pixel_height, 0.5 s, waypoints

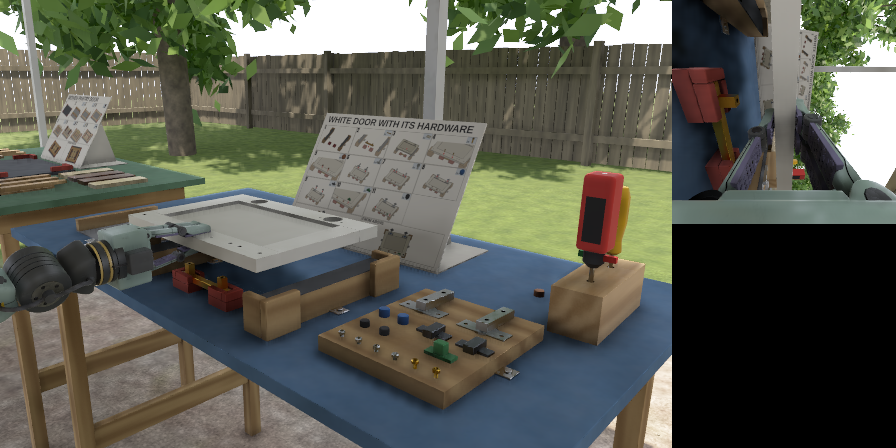R -232 264 907, 70 -3 72, -2 -100 -2, 20. Base. Camera 360, 0 26 97, 100 0 0

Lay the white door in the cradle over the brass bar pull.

R193236099502500498491 B501477500
